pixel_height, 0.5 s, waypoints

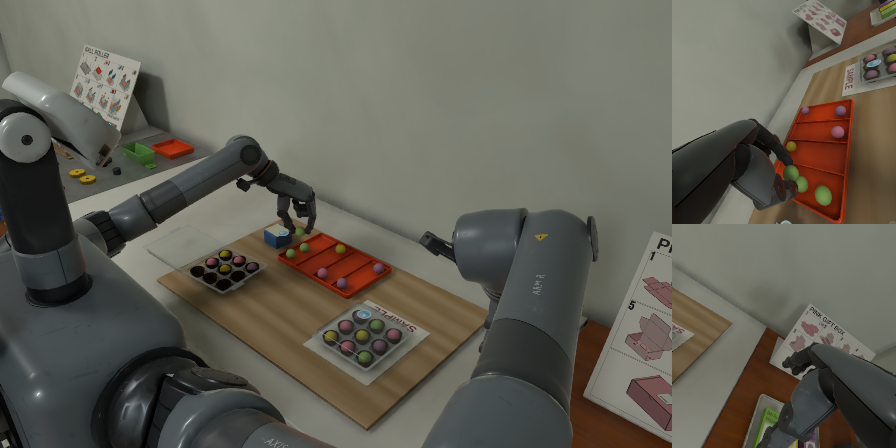R 230 508 583, -1 100 -1, 81 1 59, 96, tips 17 -13 122, 29 106 123, 6 107 125, -18 107 121. L -87 666 1171, 10 100 -2, -99 10 -4, 9, tips 16 -27 124, 25 -62 125, 6 -44 71, -13 -40 64. Camera 750, 0 49 87, 100 1 0

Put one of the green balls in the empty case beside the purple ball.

R515342242500500500500 L254244082500481507491t501496499i500504499m500500500r500500500
